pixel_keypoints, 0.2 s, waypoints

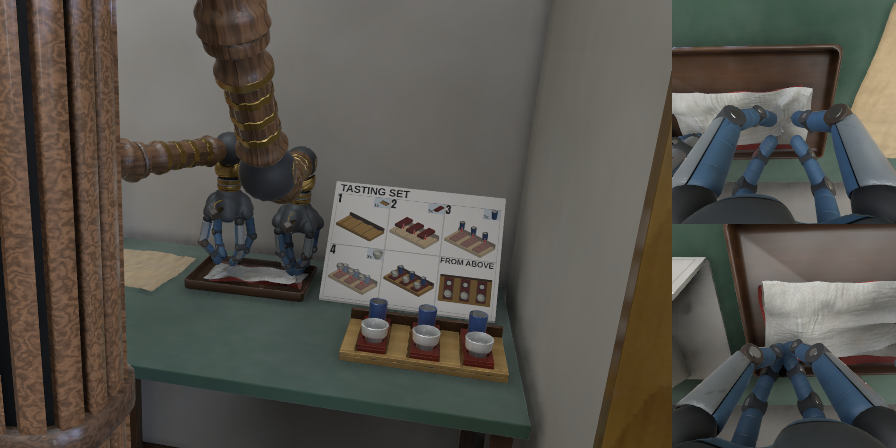R -106 116 1665, -7 96 28, -57 -27 77, 0, tips 0 -8 179, 11 0 180, 0 7 181, -11 0 180. L -278 84 1636, -6 96 29, -81 12 -57, 36, tips 0 28 177, 27 0 177, 0 -27 177, -28 0 177. Base. Camera 617, 6 -96 -28

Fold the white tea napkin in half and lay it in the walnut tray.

R461500500461567500457563500t500530479i458500465m500457466r542500466 L393484493384552496399549490t500496498i495500498m500505498r505500498 B500500500
